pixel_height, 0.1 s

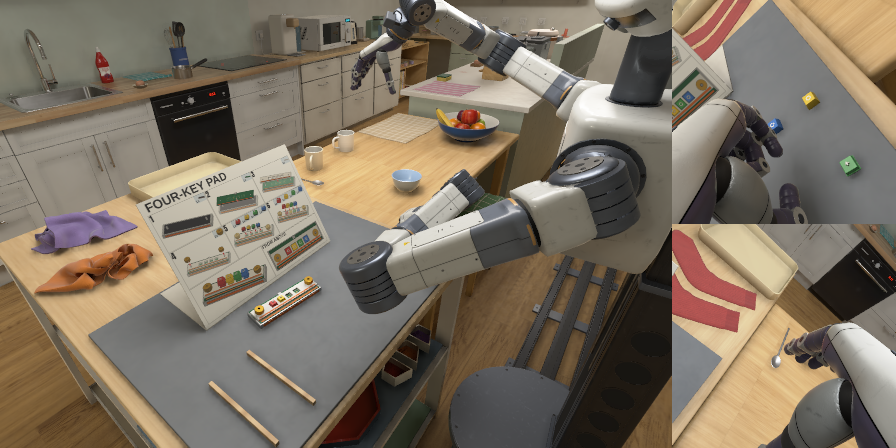R 93 232 1065, 0 100 0, -83 0 56, 96, tips 15 -12 123, 21 106 124, 4 106 125, -13 107 122, -28 104 102. L 193 575 815, 0 100 0, 77 0 -64, 15, tips 17 -26 106, 17 -68 108, 6 -44 74, -10 -40 66, -22 -40 60. Base. Camera 633, -1 53 85, 100 3 0

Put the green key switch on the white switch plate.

R372087402500500500500 L425242046499499500501t500501500i500500501m500500500r500500499l500500500
